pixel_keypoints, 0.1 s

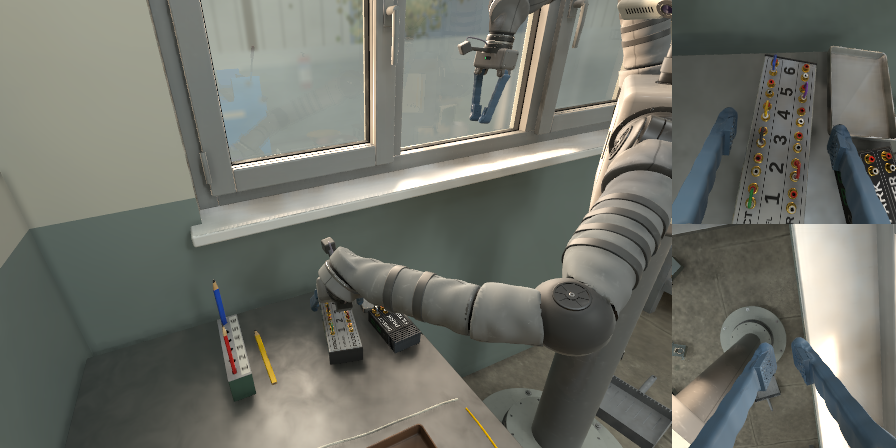R 381 -283 958, -10 91 41, -39 -42 82, 18. L 2 184 876, -6 38 92, 99 -11 12, 95. Camera 1428, -5 -88 -47

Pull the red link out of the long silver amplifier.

R655266500 L504610523523619520476629520
